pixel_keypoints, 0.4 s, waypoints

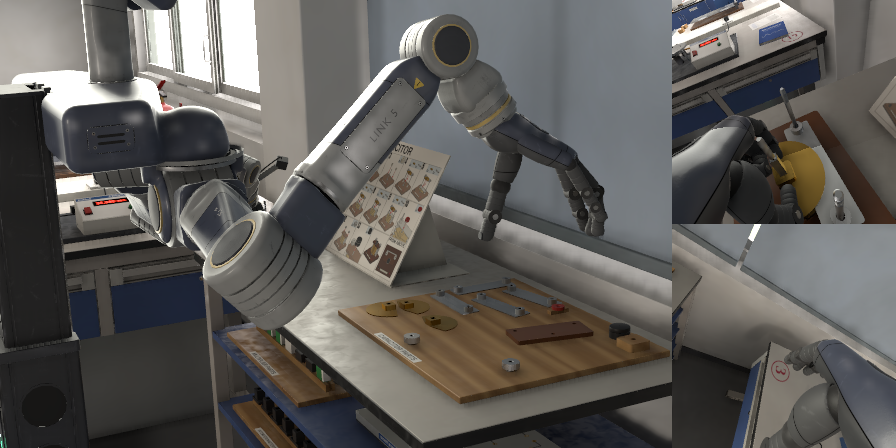R 228 3 1160, 5 97 24, 99 -8 13, 96, tips 15 -12 123, 21 106 124, 4 106 125, -13 107 122, -28 104 102. L -172 32 2384, 33 87 36, 44 20 -88, 18, tips 17 -24 106, 17 -70 108, 6 -44 71, -10 -40 62, -21 -39 57. Base. Camera 651, -5 -97 -24

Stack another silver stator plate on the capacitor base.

R699345500t500500500 L405410493428481492420476495t500500500i500500500m500500502r500500503l500500503 B500500500
